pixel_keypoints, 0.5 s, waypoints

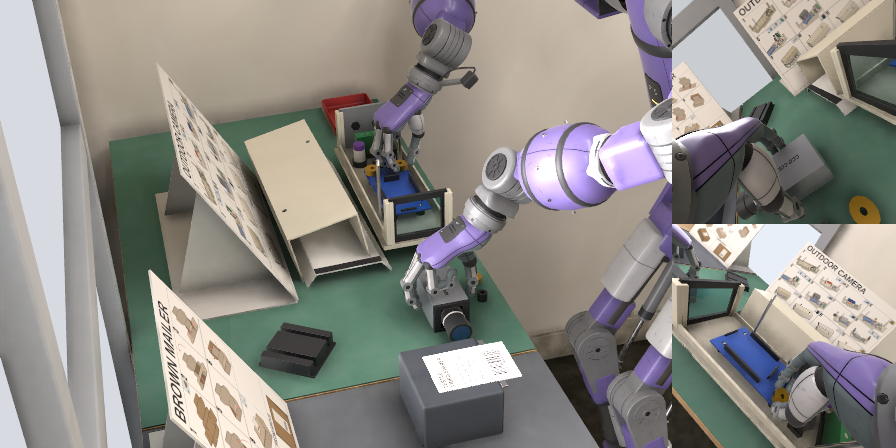R 116 -112 1903, 6 84 54, -90 29 -34, 17, tips 16 30 124, 24 62 125, 6 63 125, -10 40 61. L 163 106 1628, 7 85 52, 98 -17 15, 71, tips 15 -4 125, 24 -89 126, 6 -90 125, -10 -40 66. Base. Camera 959, -6 -85 -53

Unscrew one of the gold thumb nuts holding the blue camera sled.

R561314501565400502561409499t499513497i499492498m500494498r500501496 L604503500632595500578610500t500500500i500500500m500499500r500500500 B500500500
